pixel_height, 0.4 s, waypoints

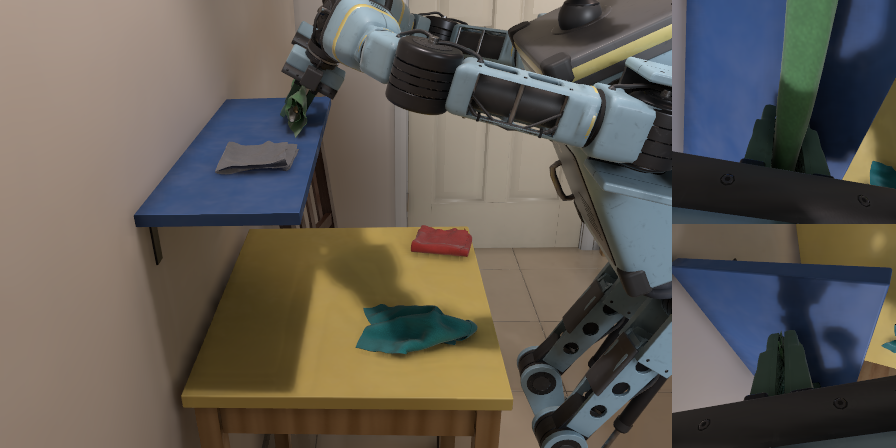R -97 346 1412, -50 79 -36, 85 52 -5, 4. L -104 364 1257, -51 85 11, 85 52 -3, 17. Base. Camera 715, -2 44 90, 100 5 0

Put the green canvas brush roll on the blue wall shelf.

R298084368500502500501 L291113350501500498529
